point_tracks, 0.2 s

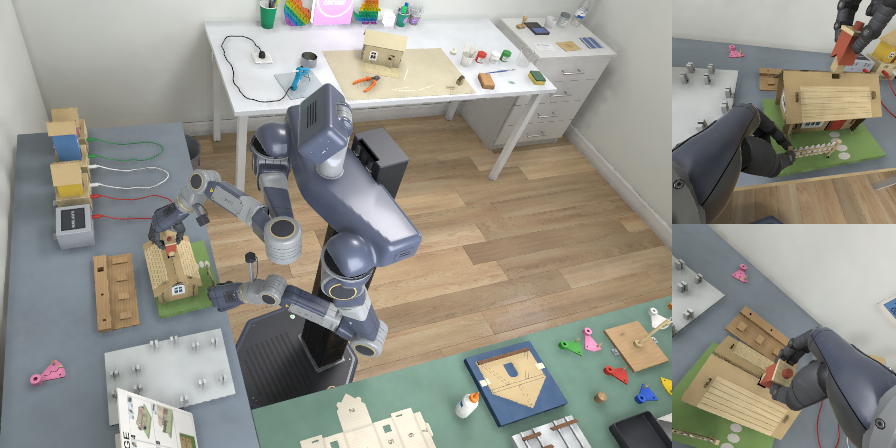R -484 53 1475, -16 65 74, -92 18 -35, 24, tips 15 26 124, 24 64 126, 7 66 125, -10 41 59, -22 40 54. L -365 193 1548, -42 -4 90, 87 -28 40, 0, tips 16 -38 124, 17 -55 125, 6 -45 66, -10 -42 59, -22 -40 53. Base. Camera 2147, 17 -65 -74
0: (164.4, 213.7, 1.386)
1: (176.1, 239.8, 1.483)
2: (160.3, 242.7, 1.468)
3: (0.015, 0.026, 0.124)
4: (0.024, 0.064, 0.126)
5: (0.007, 0.066, 0.125)
6: (-0.010, 0.041, 0.059)
7: (-0.022, 0.040, 0.054)
10: (224.2, 292.7, 1.440)
11: (218.4, 285.3, 1.552)
12: (212.1, 287.5, 1.544)
13: (0.016, -0.038, 0.124)
14: (0.017, -0.055, 0.125)
15: (0.006, -0.045, 0.066)
16: (-0.010, -0.042, 0.059)
17: (-0.022, -0.040, 0.053)
base: (0.000, 0.000, 0.000)

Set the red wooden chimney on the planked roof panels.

0: (164.2, 214.6, 1.390)
1: (173.6, 241.2, 1.484)
2: (163.0, 243.1, 1.473)
3: (0.016, 0.033, 0.123)
4: (0.023, 0.060, 0.124)
5: (0.006, 0.064, 0.125)
6: (-0.010, 0.042, 0.058)
7: (-0.021, 0.040, 0.054)
10: (224.1, 292.8, 1.440)
11: (218.4, 285.3, 1.552)
12: (212.0, 287.5, 1.544)
13: (0.016, -0.044, 0.122)
14: (0.017, -0.049, 0.124)
16: (-0.010, -0.041, 0.059)
17: (-0.021, -0.041, 0.053)
